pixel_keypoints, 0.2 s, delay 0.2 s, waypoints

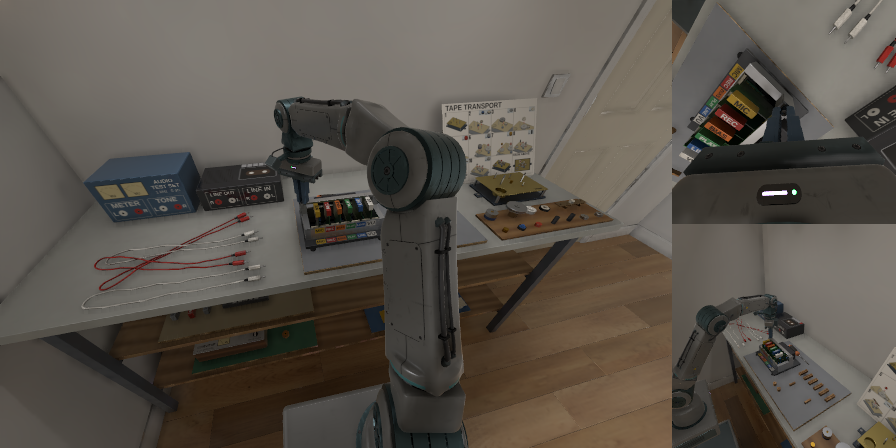R -95 -74 688, 0 76 64, -89 -29 34, 8. Base. Camera 504, 0 -76 -65

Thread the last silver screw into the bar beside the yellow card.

R463401500466463497466457504 B500500500
